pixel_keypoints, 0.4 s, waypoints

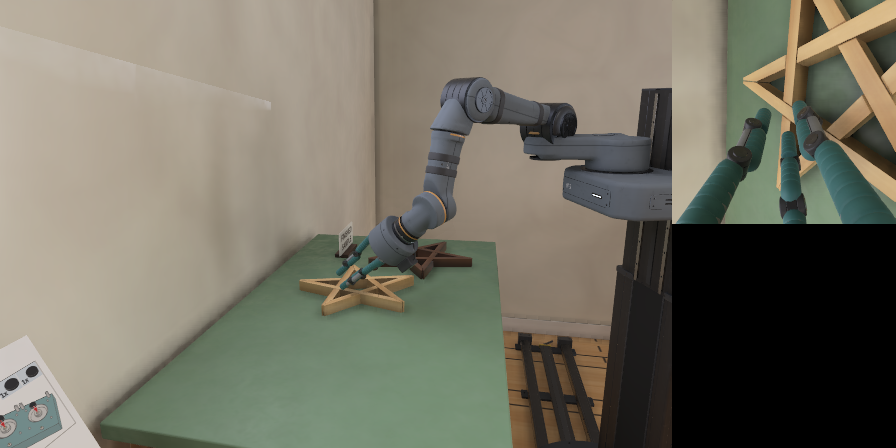R 26 132 1255, -61 56 55, 76 23 61, 30. Base. Camera 486, -3 -97 -24

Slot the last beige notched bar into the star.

R551501475502537463533549490 B500500500
